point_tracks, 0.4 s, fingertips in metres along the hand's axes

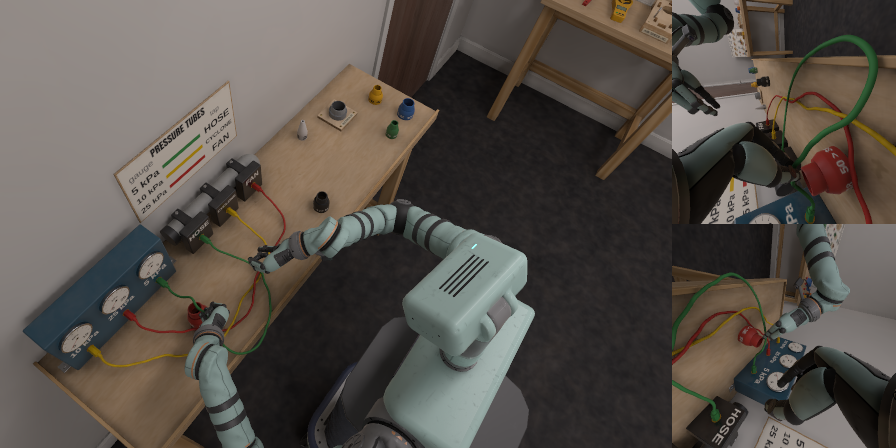R -191 74 1128, -70 -17 69, -60 67 -45, 10, tips 13 23 104, 13 55 105, 6 36 62. L -319 216 1149, -66 -7 75, -58 68 -45, 0, tips 13 -32 106, 14 -46 106, 5 -36 55. Base. Camera 1214, 9 -50 -86
0: (287.1, 265.3, 1.045)
1: (259.6, 249.5, 1.135)
2: (251.1, 258.3, 1.122)
3 thumb: (0.013, 0.023, 0.104)
4 index: (0.013, 0.055, 0.105)
5 middle: (0.006, 0.036, 0.062)
10: (228.3, 322.4, 1.059)
11: (201.3, 314.6, 1.144)
12: (207.1, 308.3, 1.153)
13 thumb: (0.013, -0.032, 0.106)
14 index: (0.014, -0.046, 0.106)
15 middle: (0.005, -0.036, 0.055)
base: (0.000, 0.000, 0.000)

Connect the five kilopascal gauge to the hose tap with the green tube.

0: (287.1, 265.2, 1.045)
1: (259.6, 249.5, 1.135)
2: (251.2, 258.2, 1.122)
5 middle: (0.006, 0.036, 0.061)
10: (217.6, 325.1, 1.040)
11: (191.9, 315.5, 1.127)
12: (198.3, 309.2, 1.136)
13 thumb: (0.014, -0.048, 0.100)
14 index: (0.017, -0.030, 0.100)
15 middle: (0.005, -0.037, 0.053)
